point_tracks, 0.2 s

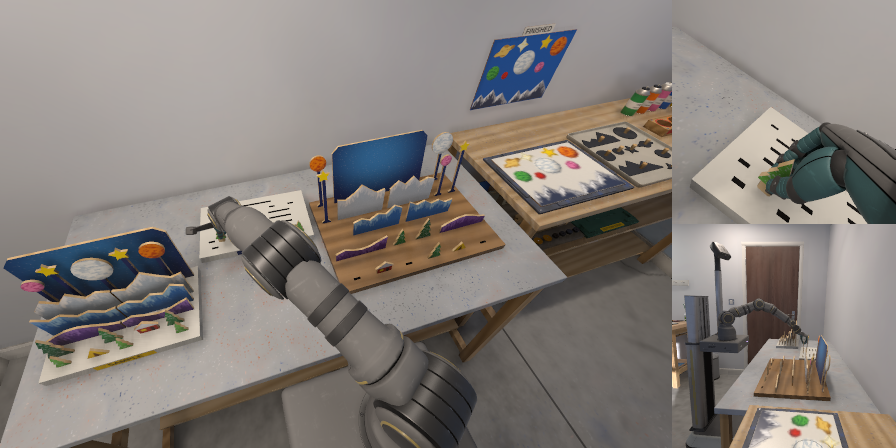R -329 28 871, -25 68 69, -26 -73 63, 2, tips 12 33 105, 17 47 105, 3 47 106. Base. Head -18 49. Camera 760, 0 -66 -75
0: (218.8, 202.2, 0.788)
1: (219.4, 235.8, 0.864)
2: (219.3, 230.0, 0.878)
3: (0.012, 0.033, 0.105)
4: (0.017, 0.047, 0.105)
5: (0.003, 0.047, 0.106)
base: (0.000, 0.000, 0.000)
head: (-0.314, 0.855)

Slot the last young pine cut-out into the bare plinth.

0: (210.1, 207.7, 0.799)
1: (211.4, 240.0, 0.876)
2: (211.4, 234.7, 0.888)
3: (0.011, 0.042, 0.102)
4: (0.017, 0.043, 0.103)
5: (0.004, 0.043, 0.104)
